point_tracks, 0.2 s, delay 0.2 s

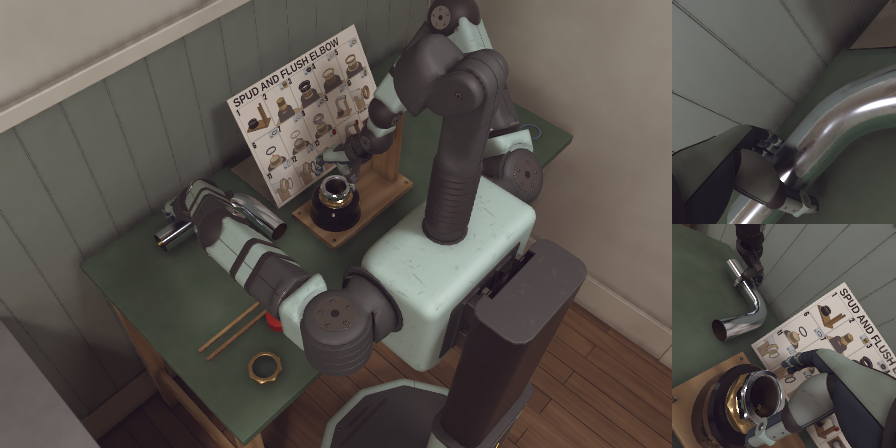R 0 -105 1474, 1 63 78, -81 -45 37, 81, tips 12 -9 104, 20 86 105, 5 87 105, -8 34 55. L -361 -2 1545, 1 61 79, 71 55 -44, 67, tips 13 1 105, 17 -78 105, 3 -80 105, -10 -80 102. Base. Camera 2013, 0 -62 -79
0: (334.2, 140.5, 1.380)
1: (352.5, 187.3, 1.455)
2: (317.5, 168.9, 1.492)
3: (0.012, -0.009, 0.104)
4: (0.020, 0.086, 0.105)
5: (0.005, 0.087, 0.105)
6: (-0.008, 0.034, 0.055)
10: (176.9, 190.0, 1.451)
11: (197.9, 232.2, 1.526)
12: (176.2, 212.4, 1.564)
13: (0.013, 0.001, 0.105)
14: (0.017, -0.078, 0.105)
15: (0.003, -0.080, 0.105)
16: (-0.010, -0.080, 0.102)
base: (0.000, 0.000, 0.000)

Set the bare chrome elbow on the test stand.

3: (0.012, -0.008, 0.104)
4: (0.020, 0.087, 0.105)
10: (177.0, 189.8, 1.451)
11: (196.4, 230.5, 1.530)
12: (177.8, 213.6, 1.562)
13: (0.013, -0.004, 0.105)
14: (0.017, -0.069, 0.105)
15: (0.003, -0.071, 0.105)
16: (-0.010, -0.072, 0.102)
